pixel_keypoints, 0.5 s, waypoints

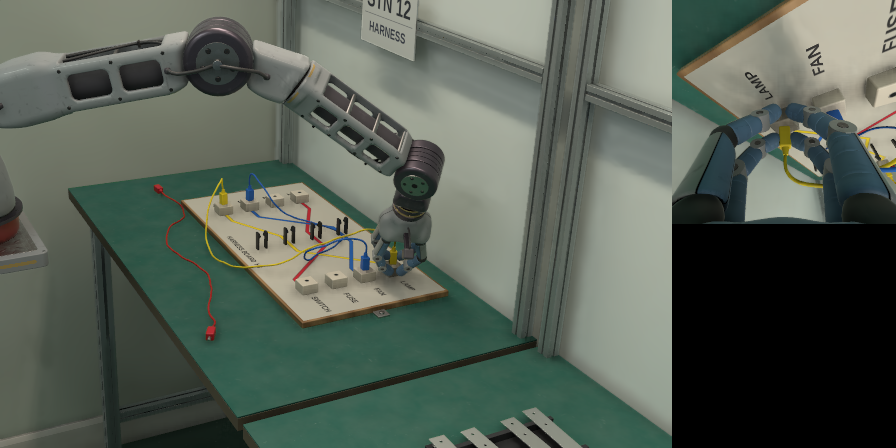R 110 70 1815, -12 64 76, -99 -6 -10, 4, tips 18 -10 146, 18 10 146, -18 13 147, -18 -11 146. Base. Camera 817, 4 -92 -39

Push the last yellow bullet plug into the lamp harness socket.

R567501504565563504549561503t500499500i500501500m500470485r500525488 B500500500
